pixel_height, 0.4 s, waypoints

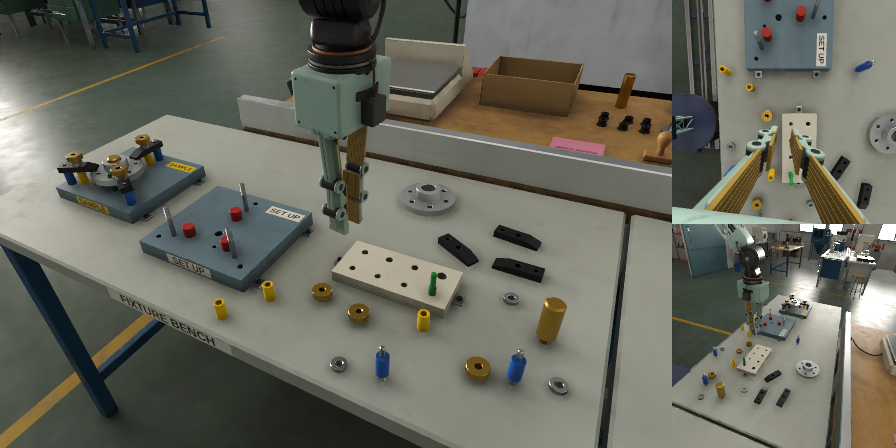R -5 425 623, -2 100 1, 61 0 79, 26. Base. Camera 579, -3 58 81, 100 5 0

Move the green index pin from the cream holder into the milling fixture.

R435251112499512498500 B500500500
